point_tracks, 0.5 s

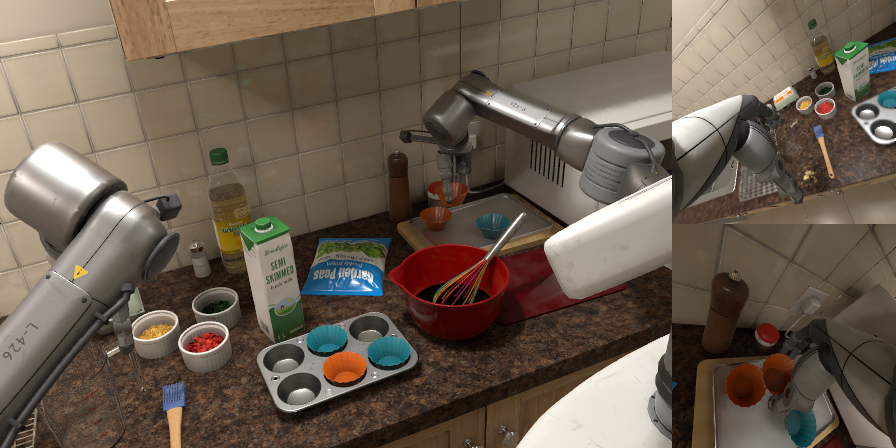R 254 -80 1354, 10 86 50, 34 -50 80, 67, tips 12 8 134, 26 91 135, 7 92 135, -11 45 67. L -258 105 727, 10 87 49, 50 38 -78, 104, tips 9 10 133, 25 -112 135, 7 -113 135, -11 -113 131. Base. Camera 735, -10 -86 -49
0: (449.5, 136.4, 1.294)
1: (445.9, 196.0, 1.319)
2: (453.5, 178.3, 1.388)
3: (0.012, 0.008, 0.134)
4: (0.026, 0.091, 0.135)
5: (0.007, 0.092, 0.135)
6: (-0.011, 0.045, 0.067)
10: (88.7, 224.0, 0.668)
11: (131.3, 338.6, 0.679)
12: (107.9, 286.9, 0.775)
13: (0.009, 0.010, 0.133)
14: (0.025, -0.112, 0.135)
15: (0.007, -0.113, 0.135)
16: (-0.011, -0.113, 0.131)
base: (0.000, 0.000, 0.000)

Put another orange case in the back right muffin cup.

0: (395.7, 141.3, 1.243)
1: (399.9, 201.7, 1.270)
2: (397.0, 186.4, 1.333)
3: (0.012, 0.011, 0.134)
4: (0.025, 0.090, 0.135)
5: (0.007, 0.089, 0.135)
10: (88.1, 224.4, 0.669)
11: (130.6, 338.9, 0.680)
12: (107.3, 287.2, 0.776)
